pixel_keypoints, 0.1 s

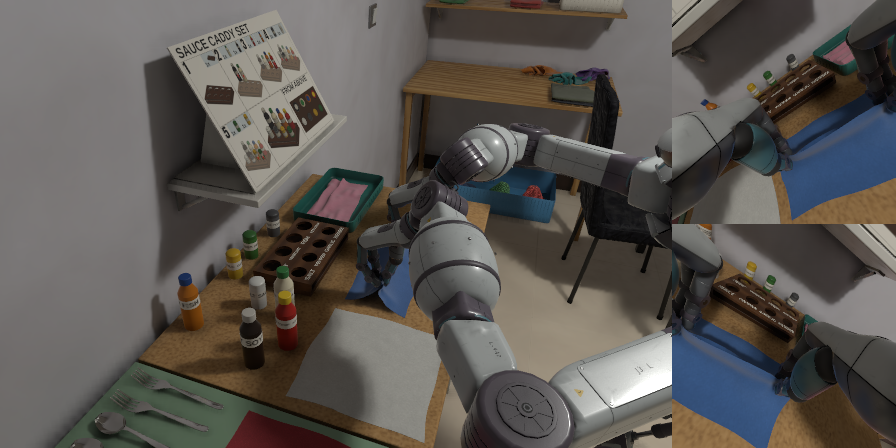R 173 24 1277, -3 84 55, -91 -24 33, 0, tips 21 42 155, 30 60 154, 6 59 153. L 98 118 1129, -1 84 54, 92 22 -32, 0, tips 20 -44 155, 28 -62 155, 6 -59 153. Base. Camera 768, 0 -85 -53

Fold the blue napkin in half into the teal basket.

R570450499570513498560509500t504536486i499482492m501493496 L545509498t505463485i501521491m501507496 B500500500
